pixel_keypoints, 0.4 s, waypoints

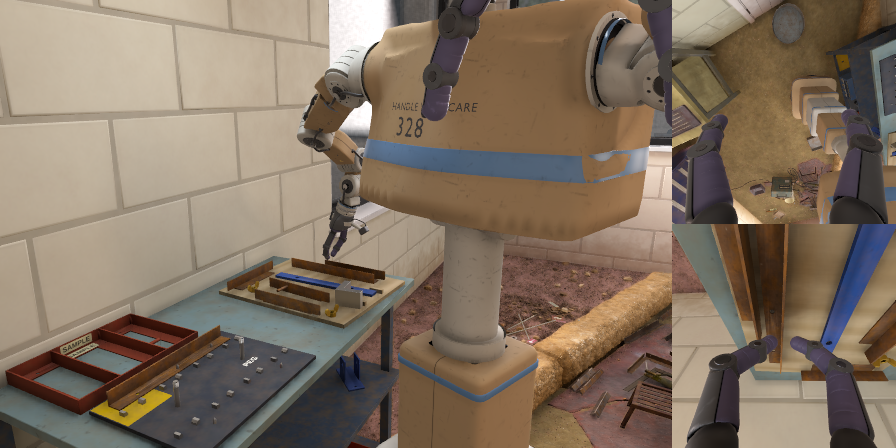R -16 91 1538, -29 86 42, -54 22 -81, 14, tips 0 -16 146, 0 15 147. L 116 -71 289, 1 97 25, -64 -18 75, 126, tips 0 75 146, 0 -74 147. Base. Camera 1391, -1 -97 -25

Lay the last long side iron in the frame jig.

R506506506t500500500i500500500 L719074501 B500500500
